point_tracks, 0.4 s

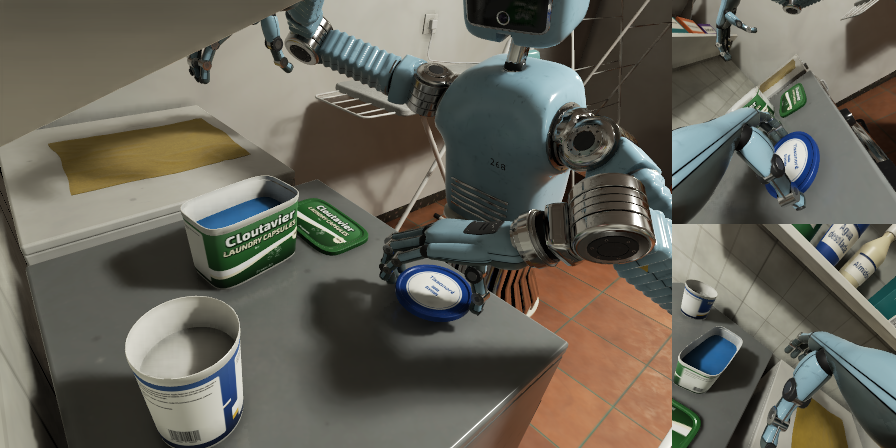R -150 -257 714, -4 84 54, -79 30 -53, 108, tips 16 9 119, 25 170 118, 7 170 118, -12 171 113, -28 167 91. L 141 87 597, -4 84 54, 80 35 -49, 107, tips 16 -27 127, 25 -149 127, 6 -151 128, -11 -145 122, -28 -147 107. Camera 434, 4 -84 -54
0: (241.5, -7.1, 0.649)
1: (279.3, 68.8, 0.748)
2: (211.6, 77.2, 0.680)
3: (0.016, 0.009, 0.119)
4: (0.025, 0.170, 0.118)
5: (0.007, 0.170, 0.118)
6: (-0.012, 0.171, 0.113)
7: (-0.028, 0.167, 0.091)
10: (449.5, 211.8, 0.532)
11: (476.4, 303.6, 0.565)
12: (395.3, 265.8, 0.628)
13: (0.016, -0.027, 0.127)
14: (0.025, -0.149, 0.127)
15: (0.006, -0.151, 0.128)
16: (-0.011, -0.145, 0.122)
17: (-0.028, -0.147, 0.107)

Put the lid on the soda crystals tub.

0: (241.4, -7.0, 0.649)
1: (279.3, 68.9, 0.748)
2: (211.6, 77.3, 0.680)
6: (-0.011, 0.171, 0.113)
7: (-0.029, 0.167, 0.090)
10: (447.8, 208.9, 0.526)
11: (474.1, 300.8, 0.561)
12: (394.0, 264.7, 0.620)
13: (0.016, -0.028, 0.127)
14: (0.025, -0.146, 0.128)
15: (0.006, -0.151, 0.127)
